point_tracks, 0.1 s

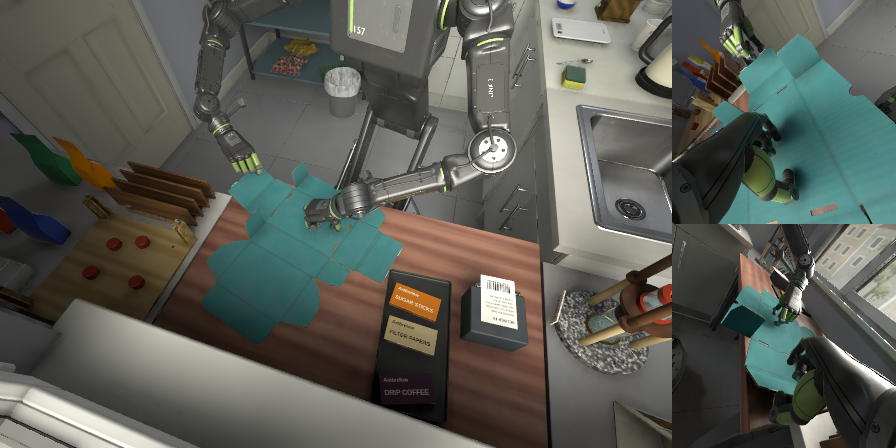R -253 -158 970, 18 71 68, 65 43 -62, 27, tips 16 18 106, 16 78 108, 6 44 74, -10 40 66, -22 39 60. L -39 2 925, -1 56 83, 90 37 -24, 29, tips 15 -16 107, 16 -77 107, 6 -44 74, -10 -40 66, -21 -39 60. Base. Camera 770, -1 -55 -83
0: (237.7, 136.8, 0.888)
1: (249.2, 169.2, 0.984)
2: (256.8, 174.3, 0.955)
3: (0.016, 0.018, 0.106)
4: (0.016, 0.078, 0.108)
5: (0.006, 0.044, 0.074)
6: (-0.010, 0.040, 0.066)
7: (-0.022, 0.039, 0.060)
10: (320.4, 197.9, 0.826)
11: (329.1, 226.7, 0.919)
12: (314.2, 220.5, 0.931)
13: (0.015, -0.016, 0.107)
14: (0.016, -0.077, 0.107)
15: (0.006, -0.044, 0.074)
16: (-0.010, -0.040, 0.066)
17: (-0.021, -0.039, 0.060)
base: (0.000, 0.000, 0.000)

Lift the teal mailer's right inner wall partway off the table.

0: (242.2, 136.0, 0.878)
1: (255.1, 169.7, 0.971)
2: (262.2, 173.9, 0.942)
3: (0.020, 0.020, 0.105)
5: (0.006, 0.043, 0.075)
6: (-0.010, 0.040, 0.067)
7: (-0.021, 0.040, 0.059)
10: (321.5, 200.7, 0.837)
11: (329.9, 228.6, 0.931)
12: (314.8, 222.0, 0.944)
13: (0.013, -0.015, 0.109)
14: (0.016, -0.077, 0.108)
15: (0.005, -0.044, 0.074)
16: (-0.010, -0.041, 0.067)
base: (0.000, 0.000, 0.001)
